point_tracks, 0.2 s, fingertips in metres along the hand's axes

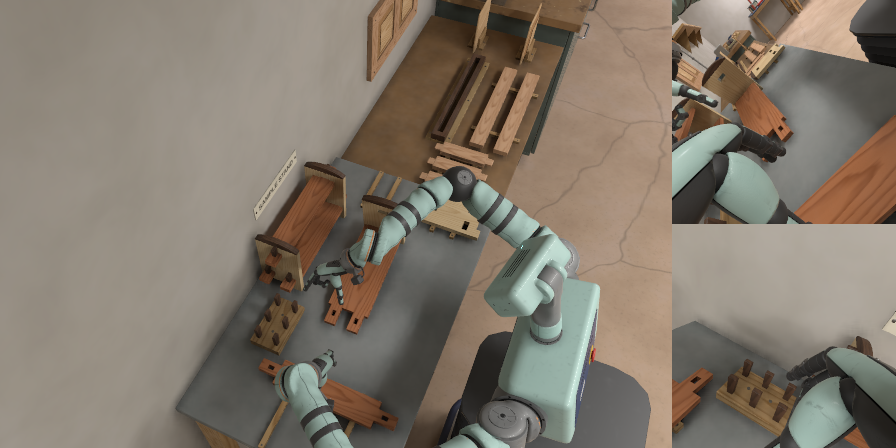R -33 180 1554, -16 86 49, -91 -32 27, 61, tips 12 -11 103, 13 89 104, 5 37 62. L -28 375 1482, 2 60 80, -42 73 -54, 81, tips 13 10 103, 18 -85 105, 3 -90 105. Base. Camera 2363, -3 -60 -80
0: (329.2, 254.4, 1.495)
1: (336.5, 299.2, 1.543)
2: (307.8, 288.1, 1.565)
3 thumb: (0.012, -0.011, 0.103)
4 index: (0.013, 0.089, 0.104)
5 middle: (0.005, 0.037, 0.062)
10: (321.6, 356.3, 1.386)
11: (314.7, 395.6, 1.455)
12: (332.4, 359.6, 1.509)
13 thumb: (0.013, 0.010, 0.103)
14 index: (0.018, -0.085, 0.105)
15 middle: (0.003, -0.090, 0.105)
base: (0.000, 0.000, 0.000)

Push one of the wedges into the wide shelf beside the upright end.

0: (328.3, 254.8, 1.498)
1: (335.3, 299.3, 1.546)
2: (307.3, 288.5, 1.567)
3 thumb: (0.012, -0.006, 0.103)
4 index: (0.012, 0.084, 0.105)
10: (321.6, 356.4, 1.386)
11: (314.7, 395.6, 1.455)
12: (332.3, 359.6, 1.509)
13 thumb: (0.013, 0.010, 0.104)
14 index: (0.018, -0.089, 0.104)
15 middle: (0.003, -0.089, 0.105)
